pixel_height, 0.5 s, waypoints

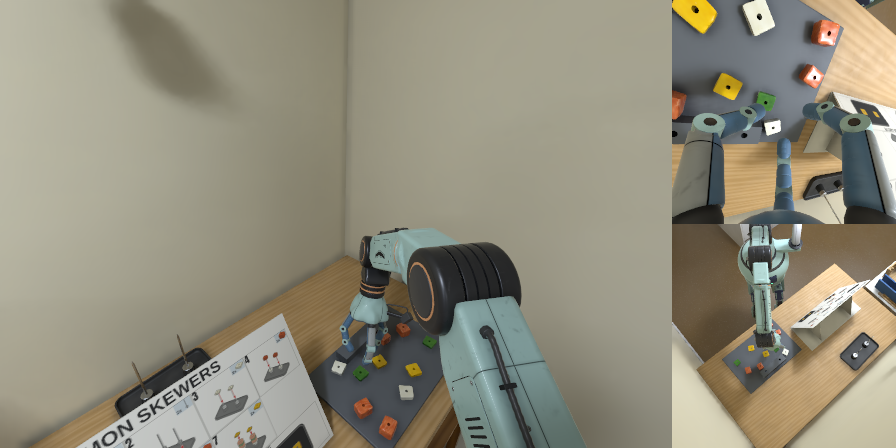R 67 629 526, -12 95 -30, -81 -27 -53, 49, tips 0 -33 147, 29 16 147, -28 16 146. Base. Camera 738, 0 47 88, 100 0 0

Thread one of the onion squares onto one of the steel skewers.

R408383062475511484499t500500500i500500500m501501500
